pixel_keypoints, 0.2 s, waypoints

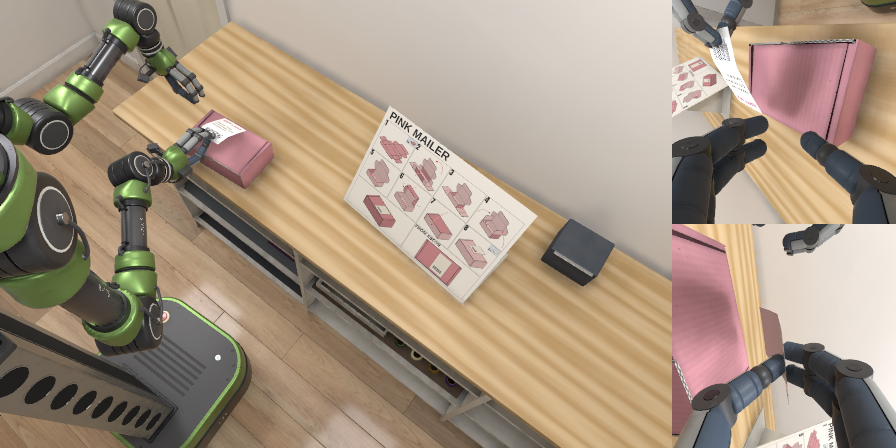R -329 -221 1194, 55 -66 51, 8 -57 -82, 0, tips 0 -6 144, 12 6 146, -12 6 146. L -384 -346 1265, 61 68 41, -57 1 82, 28, tips 0 23 146, 12 -22 146, -12 -22 146. Base. Camera 1117, 0 -47 -88

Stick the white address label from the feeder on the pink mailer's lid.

R343412513376376514375365509t500520489i500479488m500478488 L329258500361314498365309503t500500499i500500500m500500500 B500500500
